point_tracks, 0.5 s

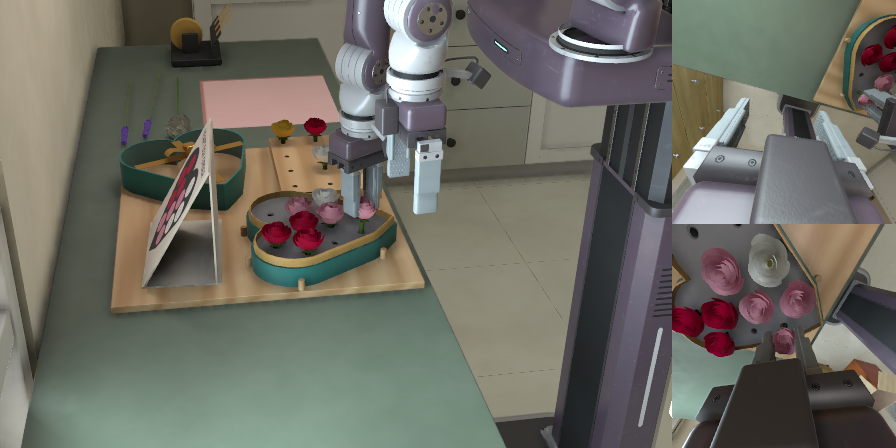R 39 -32 1448, 0 87 49, 78 -31 55, 30. L 95 -50 1184, 0 87 49, -26 -47 84, 94. Base. Camera 769, 1 -88 -48
0: (361.6, 130.9, 1.390)
1: (348.1, 207.2, 1.435)
2: (372.6, 197.8, 1.462)
10: (414.2, 94.2, 1.125)
11: (396.5, 164.6, 1.232)
12: (425.9, 203.9, 1.136)
base: (0.000, 0.000, 0.000)

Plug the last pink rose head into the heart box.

0: (360.7, 145.5, 1.403)
1: (348.4, 220.2, 1.449)
2: (370.3, 211.5, 1.473)
10: (414.1, 94.1, 1.125)
11: (396.5, 164.6, 1.232)
12: (425.9, 203.9, 1.136)
